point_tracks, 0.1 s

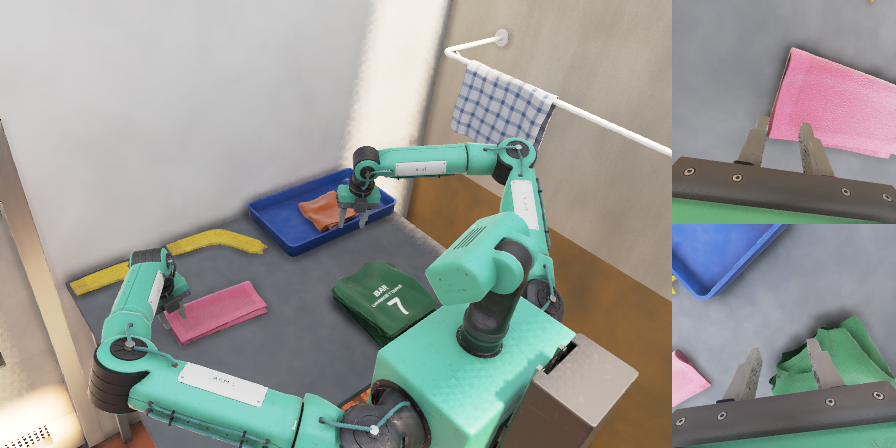R 44 -3 1506, -17 73 66, 97 2 23, 50. L -407 237 1336, 4 70 71, 75 -49 44, 34. Base. Camera 1100, 9 -79 -61
0: (358.9, 189.1, 1.427)
1: (338.5, 221.7, 1.499)
2: (362.6, 222.2, 1.514)
10: (160.2, 288.1, 1.251)
11: (182.5, 311.6, 1.348)
12: (163.5, 323.7, 1.324)
base: (0.000, 0.000, 0.000)

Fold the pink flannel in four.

0: (361.7, 187.2, 1.434)
1: (342.3, 220.3, 1.505)
2: (366.1, 219.8, 1.522)
10: (160.1, 287.9, 1.256)
11: (182.6, 312.4, 1.351)
12: (163.1, 323.8, 1.328)
